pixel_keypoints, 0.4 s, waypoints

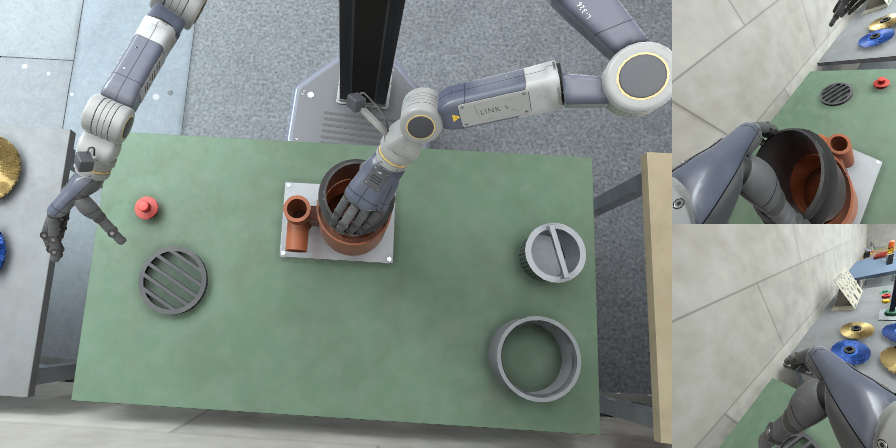R -449 41 997, 21 89 41, -97 24 -4, 96, tips 15 -12 123, 21 106 124, 4 106 125, -13 107 122, -28 104 102. L 39 -56 1049, -10 15 98, 55 -81 18, 96, tips 15 22 118, 21 -116 118, 4 -115 120, -13 -111 120, -28 -108 100. Base. Camera 1308, -1 -19 -98

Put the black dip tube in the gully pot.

R225441500t500500500 L531437507538421506505494507t496477506i498523507m502512502r501508502l500500500 B500500500
